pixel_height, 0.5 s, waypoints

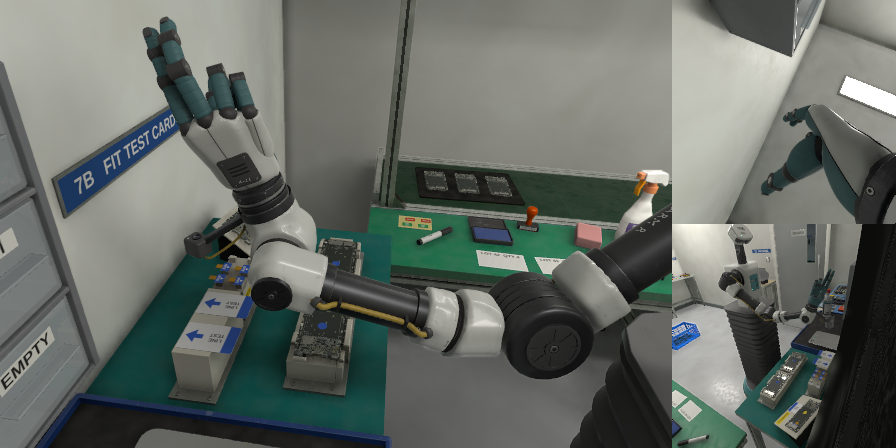R -146 103 487, -33 -75 58, -18 -56 -81, 96, tips 15 -12 123, 24 105 124, 6 106 125, -10 40 66, -21 39 60. Base. Camera 594, 2 51 86, 100 -4 0

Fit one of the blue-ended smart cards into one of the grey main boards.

R196080481566508494500t500500500m500500500r500500500l500500500 B500500500
